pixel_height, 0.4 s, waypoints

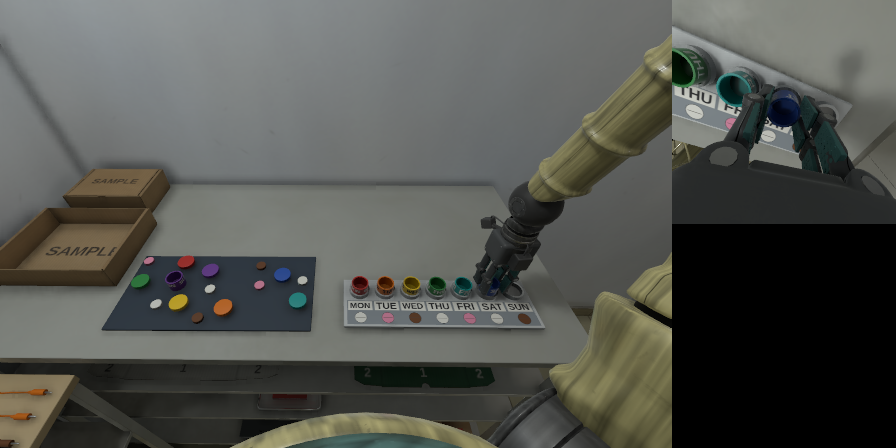R 367 582 441, -1 100 -1, 100 1 10, 36. Base. Head -24 42. Camera 639, 0 67 74, 100 0 0

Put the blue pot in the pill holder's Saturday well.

R490282048500500500490 B500500500 E501500
